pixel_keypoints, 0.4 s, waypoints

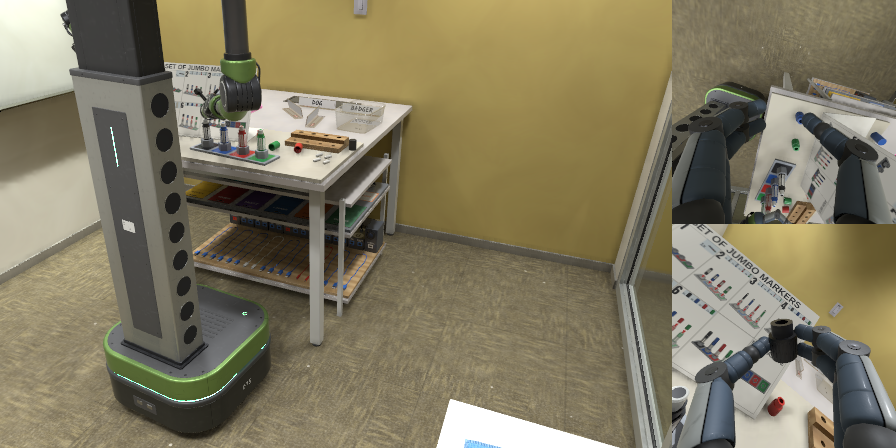R -434 -480 1987, 6 -57 82, 73 -53 -42, 24, tips 0 -22 145, 12 20 146, -12 20 146. L -888 -541 1999, -2 89 45, 21 -43 88, 39, tips 0 29 146, 12 -27 147, -12 -27 147. Base. Camera 1437, 2 -89 -45

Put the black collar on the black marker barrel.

R351342503366326498373326501t500510497i500491497m500491497 L259235500271282503259288498t500500500i500500500m500500500 B500500500
